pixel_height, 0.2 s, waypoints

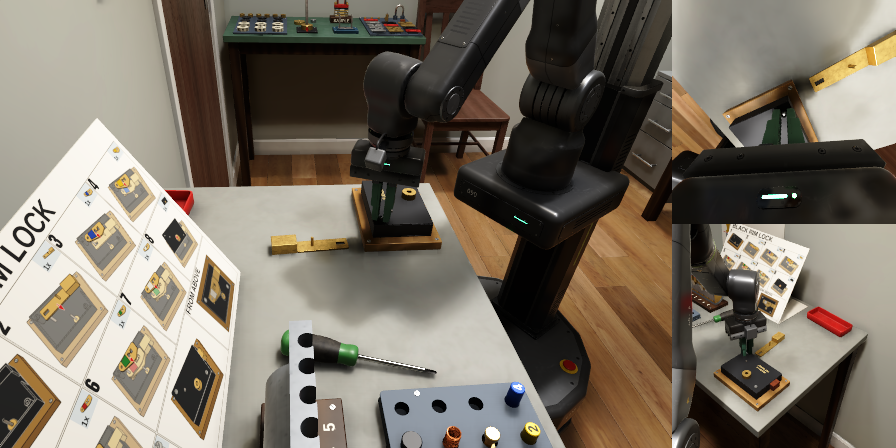R 93 429 638, 0 100 0, -97 0 25, 8. Base. Camera 489, 2 58 81, 100 -3 0

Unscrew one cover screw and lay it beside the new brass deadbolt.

R381212059500441499497 B500500500
